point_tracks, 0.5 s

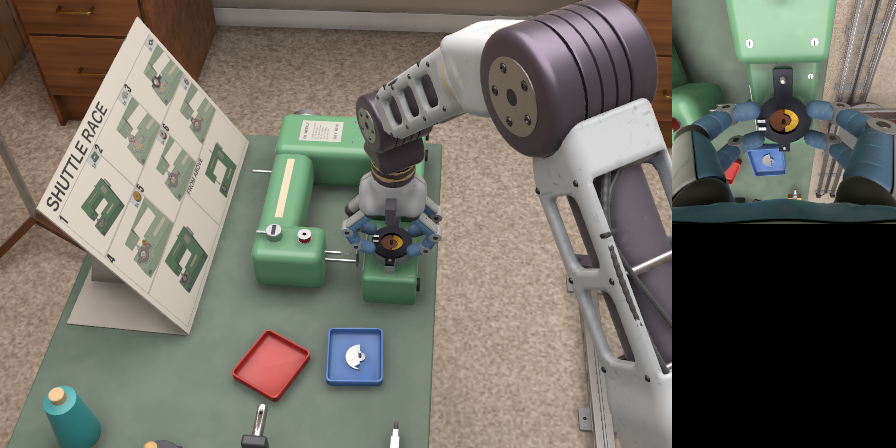R 83 29 1197, 4 66 75, 99 6 -10, 45, tips 18 -31 131, 18 30 131, -18 30 131, -18 -30 131. Base. Camera 999, -4 -66 -75
0: (391.9, 186.9, 1.107)
1: (368.9, 241.3, 1.201)
2: (413.0, 244.0, 1.194)
3: (0.018, -0.031, 0.131)
4: (0.018, 0.030, 0.131)
5: (-0.018, 0.030, 0.131)
6: (-0.018, -0.030, 0.131)
base: (0.000, 0.000, 0.000)

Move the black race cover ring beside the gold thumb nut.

0: (391.8, 183.8, 1.102)
1: (373.9, 238.9, 1.195)
2: (407.5, 241.0, 1.190)
3: (0.019, -0.025, 0.131)
4: (0.018, 0.020, 0.127)
5: (-0.018, 0.018, 0.127)
6: (-0.018, -0.018, 0.127)
